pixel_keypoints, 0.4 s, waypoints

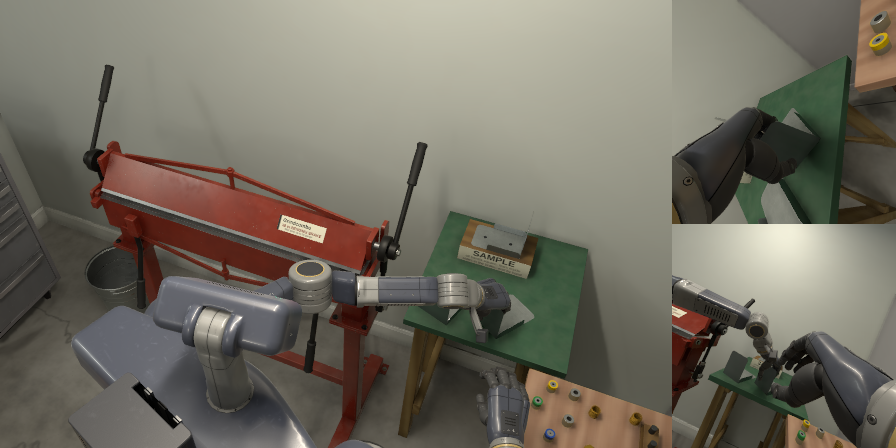R 288 319 1149, -5 -11 99, 23 -97 -9, 30, tips 15 24 125, 21 69 125, 4 69 125, -13 70 122, -28 72 110. L 369 219 1435, 6 48 88, -95 30 -10, 28, tips 15 -25 124, 21 -69 125, 4 -68 126, -12 -68 122, -28 -70 110. Base. Camera 1945, 0 -72 -69

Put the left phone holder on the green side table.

R666782500643761500649725500t500500499i500500500m500500500r500500500l500500500 L663575459646611462662602461t500500500i499501500m500500500r500500500l500500500 B500500500
